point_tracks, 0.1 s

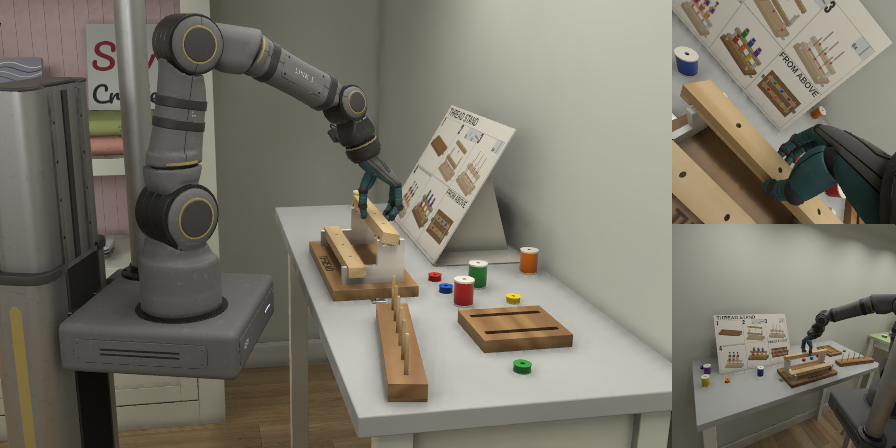R 72 -17 1432, -23 95 22, 96 18 22, 25, tips 13 21 105, 20 58 105, 5 58 105. Base. Camera 465, 0 -97 -26
0: (389.1, 151.5, 1.406)
1: (362.2, 211.7, 1.427)
2: (384.9, 216.0, 1.437)
3: (0.013, 0.021, 0.105)
4: (0.020, 0.058, 0.105)
5: (0.005, 0.058, 0.105)
base: (0.000, 0.000, 0.000)

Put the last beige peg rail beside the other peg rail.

0: (388.7, 151.7, 1.407)
1: (365.7, 212.6, 1.429)
2: (380.9, 215.4, 1.436)
3: (0.015, 0.037, 0.100)
4: (0.019, 0.049, 0.103)
5: (0.005, 0.050, 0.102)
